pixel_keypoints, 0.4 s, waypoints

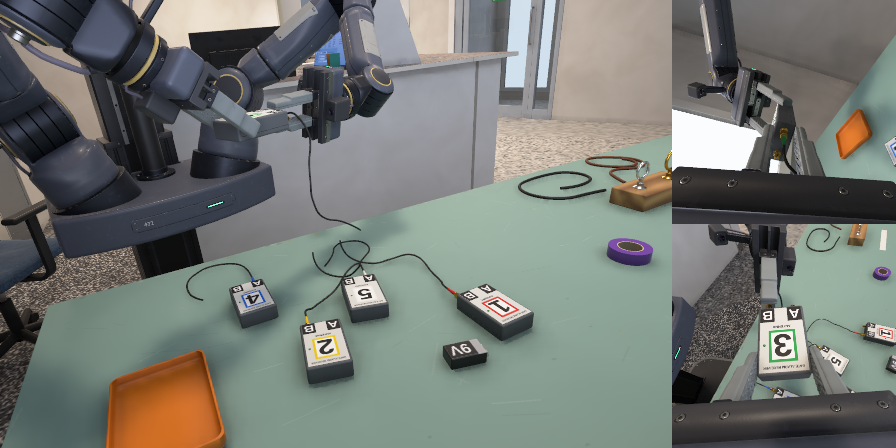R -132 -128 534, 55 33 76, 75 21 -63, 54. L -85 -158 605, -65 36 -66, -5 85 52, 22. Camera 362, -9 -91 -40

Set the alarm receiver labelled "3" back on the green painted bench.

R315264499383348494412352506 L495308507431360547460307467
